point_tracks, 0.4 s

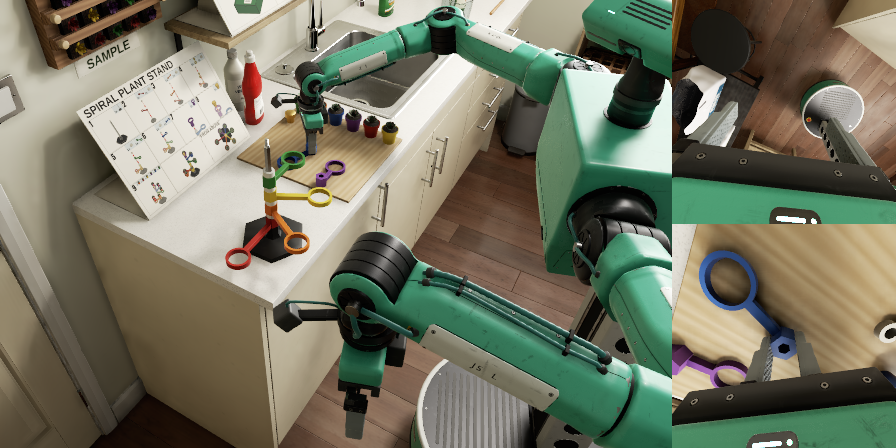R -70 -220 1608, -3 73 69, -22 -68 70, 27. L 33 204 723, -2 73 69, 18 -67 72, 110. Base. Camera 979, 3 -73 -69
0: (309.8, 107.9, 1.526)
1: (311.6, 149.6, 1.592)
2: (308.5, 139.9, 1.625)
10: (366.7, 327.9, 0.640)
11: (367.9, 342.3, 0.769)
12: (352.8, 432.9, 0.676)
base: (0.000, 0.000, 0.000)

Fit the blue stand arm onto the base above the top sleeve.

0: (309.8, 104.1, 1.518)
1: (311.3, 145.2, 1.588)
2: (308.8, 137.5, 1.614)
10: (366.8, 327.7, 0.640)
11: (367.9, 342.2, 0.769)
12: (352.8, 432.7, 0.676)
